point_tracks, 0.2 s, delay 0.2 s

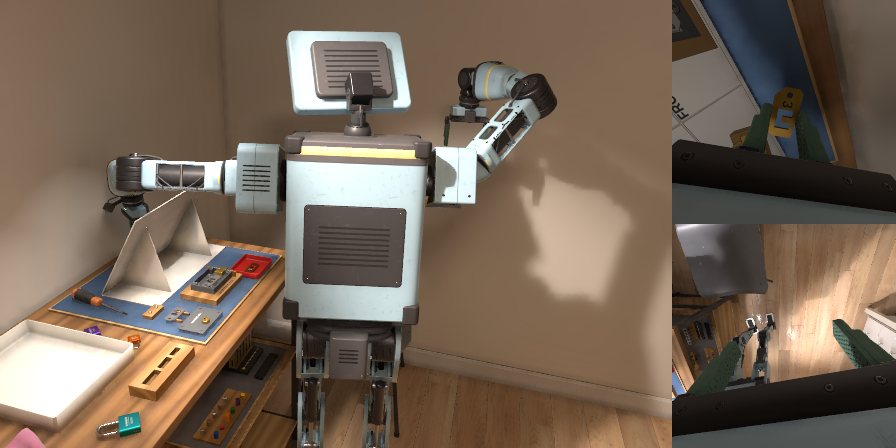R 426 -270 1813, -3 91 40, 100 4 -1, 110. L -664 45 1818, -4 91 40, -62 -34 71, 29. Base. Camera 1728, 3 -91 -40
0: (468.0, 105.5, 1.765)
1: (443.7, 140.9, 1.814)
2: (482.9, 142.4, 1.812)
10: (131.8, 203.0, 1.769)
11: (133.3, 233.8, 1.835)
12: (138.6, 239.1, 1.800)
base: (0.000, 0.000, 0.000)

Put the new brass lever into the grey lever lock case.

10: (132.7, 175.4, 1.736)
11: (135.9, 209.2, 1.792)
12: (138.1, 211.2, 1.778)
